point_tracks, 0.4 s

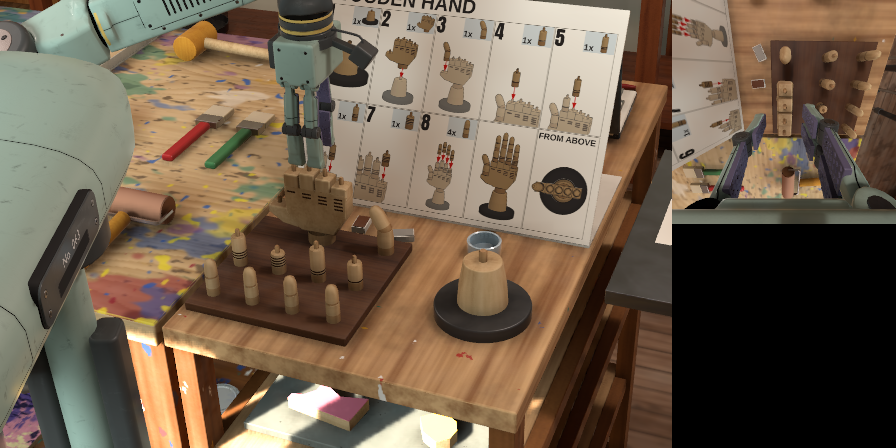R -25 -102 1391, 6 85 53, -41 50 -76, 46. Base. Camera 799, -6 -85 -53
0: (307.8, 51.3, 1.328)
1: (325.8, 129.3, 1.416)
2: (303.6, 153.1, 1.366)
base: (0.000, 0.000, 0.000)

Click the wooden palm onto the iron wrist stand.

0: (310.8, 101.2, 1.362)
1: (328.4, 174.4, 1.450)
2: (306.3, 199.2, 1.400)
